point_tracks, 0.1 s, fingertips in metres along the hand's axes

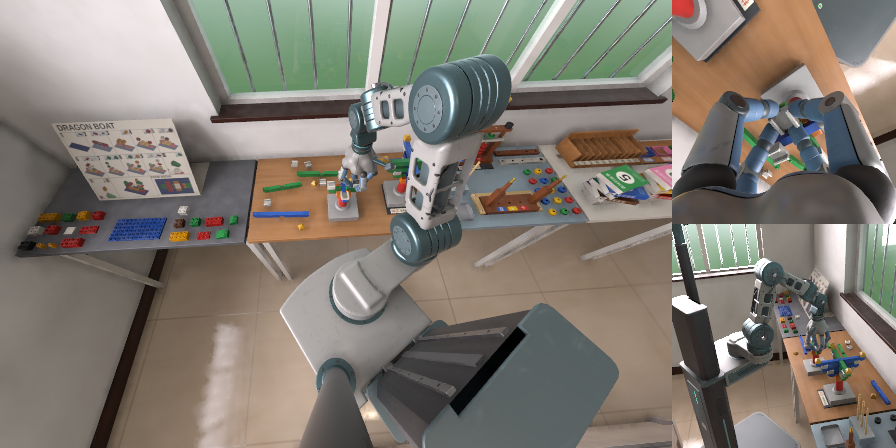R 74 -147 794, -1 48 88, -97 21 -12, 24, tips 0 -22 156, 22 0 156, 0 21 156, -21 0 157. Base. Head -36 61. Camera 1529, 0 -48 -88
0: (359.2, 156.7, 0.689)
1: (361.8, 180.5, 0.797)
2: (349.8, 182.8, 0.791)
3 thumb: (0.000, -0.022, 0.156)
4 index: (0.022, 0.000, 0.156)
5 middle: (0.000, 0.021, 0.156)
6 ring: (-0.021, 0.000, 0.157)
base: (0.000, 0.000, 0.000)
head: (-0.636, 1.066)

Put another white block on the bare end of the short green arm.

0: (359.2, 157.1, 0.691)
1: (359.7, 181.3, 0.798)
2: (351.8, 182.8, 0.794)
3 thumb: (0.000, -0.016, 0.154)
4 index: (0.011, 0.000, 0.151)
5 middle: (0.000, 0.011, 0.151)
6 ring: (-0.011, 0.000, 0.152)
base: (0.000, 0.000, -0.001)
